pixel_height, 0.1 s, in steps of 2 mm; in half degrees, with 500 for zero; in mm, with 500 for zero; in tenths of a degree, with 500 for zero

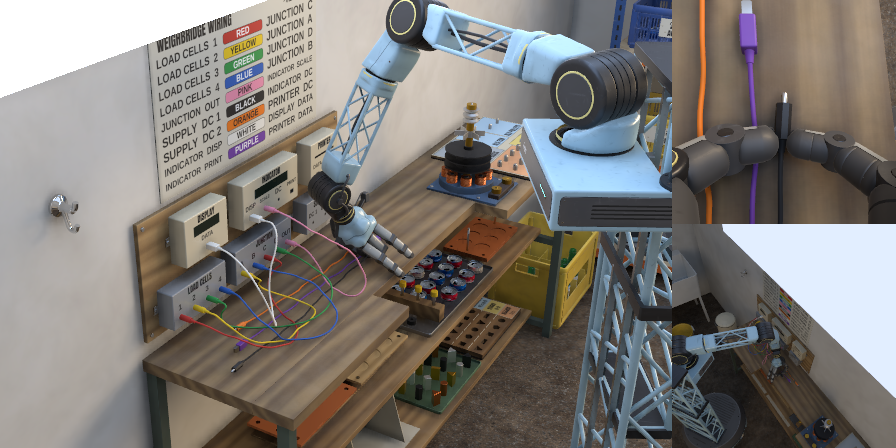R 97 1232 2258, 38 84 39, 80 -9 -59, 5, tips 0 -16 158, 30 107 170, 0 12 160, -30 111 168. Base. Camera 2041, 0 45 89, 100 -1 0

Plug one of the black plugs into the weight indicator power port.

R369254405500500500495t500512493i500501499m500482489r500496503 B500500500
